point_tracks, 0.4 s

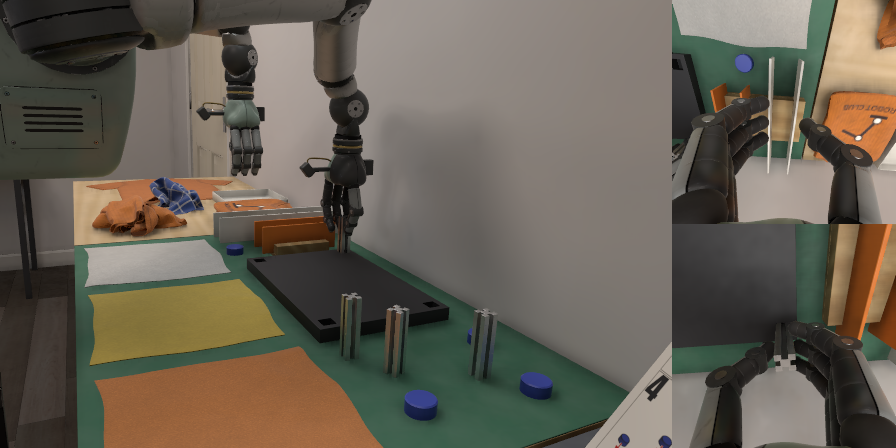R 18 1 1072, -3 96 26, -45 -25 86, 16, tips 0 -17 145, 23 13 146, 0 17 148, -23 13 146. L -212 -129 1178, -3 97 23, -44 -22 87, 33, tips 0 26 145, 23 -24 147, 0 -24 147, -23 -24 147. Base. Camera 330, 4 -97 -23
0: (345.9, 165.2, 1.040)
1: (347.9, 225.8, 1.056)
2: (339.7, 221.4, 1.087)
3: (0.000, -0.017, 0.145)
4: (0.023, 0.013, 0.146)
5: (0.000, 0.017, 0.148)
6: (-0.023, 0.013, 0.146)
10: (239.6, 110.8, 1.151)
11: (237.1, 164.1, 1.201)
12: (243.9, 166.9, 1.155)
13: (0.000, 0.026, 0.145)
14: (0.023, -0.024, 0.147)
15: (0.000, -0.024, 0.147)
16: (-0.023, -0.024, 0.147)
base: (0.000, 0.000, 0.000)

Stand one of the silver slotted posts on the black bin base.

0: (345.8, 168.4, 1.042)
1: (346.0, 227.9, 1.064)
2: (341.3, 225.4, 1.082)
3: (0.000, -0.016, 0.145)
4: (0.023, 0.014, 0.146)
5: (0.000, 0.013, 0.146)
6: (-0.023, 0.014, 0.146)
10: (239.7, 110.8, 1.151)
11: (237.2, 164.1, 1.201)
12: (243.9, 167.0, 1.155)
